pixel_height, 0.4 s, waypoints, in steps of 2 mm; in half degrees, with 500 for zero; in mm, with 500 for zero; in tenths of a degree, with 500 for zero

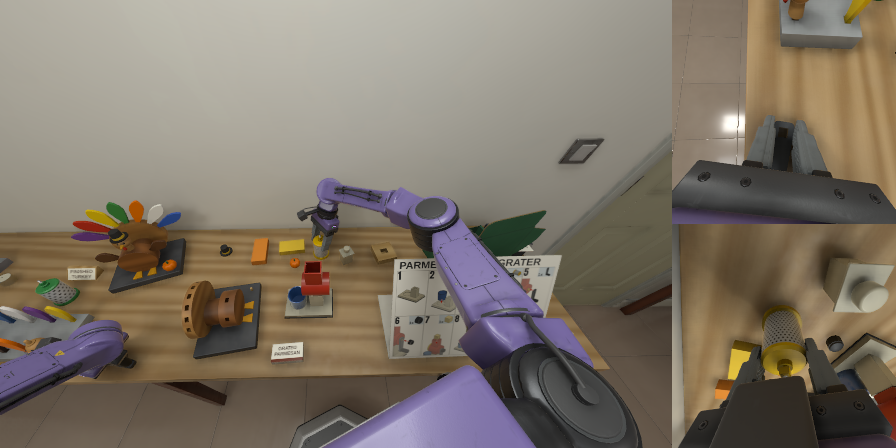R -58 624 528, -21 97 -15, 61 0 -79, 52. L -612 672 168, -57 82 9, 17 1 99, 25. Base. Camera 1547, 0 71 71, 100 0 0

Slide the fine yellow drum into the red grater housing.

R318226503518463527495 L102347476500500500495 B500500500
